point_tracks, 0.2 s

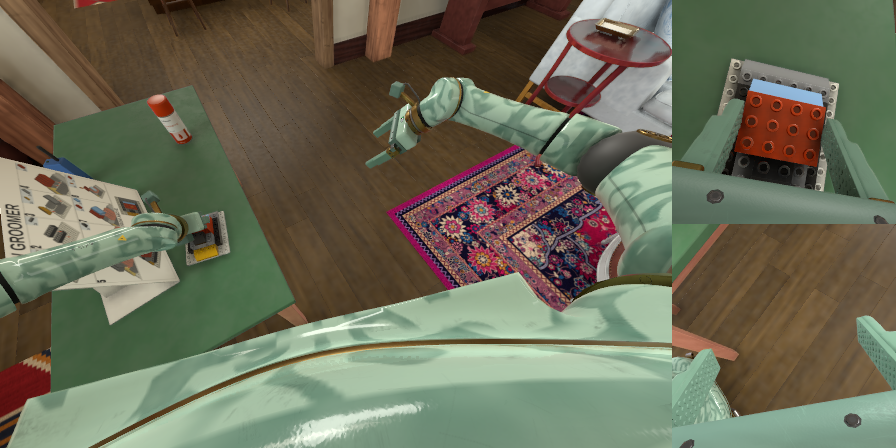R 107 -209 642, -63 23 75, 24 -85 47, 110. L -420 -2 694, -20 -10 97, 94 -30 16, 62. Base. Camera 686, 0 -48 -87
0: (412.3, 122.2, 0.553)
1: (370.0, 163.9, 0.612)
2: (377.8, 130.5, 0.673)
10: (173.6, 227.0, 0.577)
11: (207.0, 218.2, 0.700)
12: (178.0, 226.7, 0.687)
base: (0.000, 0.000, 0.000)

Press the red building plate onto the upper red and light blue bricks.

0: (411.1, 121.7, 0.555)
1: (369.1, 163.4, 0.614)
2: (377.0, 130.3, 0.675)
10: (176.5, 229.8, 0.588)
11: (207.4, 221.6, 0.711)
12: (182.5, 229.0, 0.700)
base: (0.000, 0.000, -0.001)
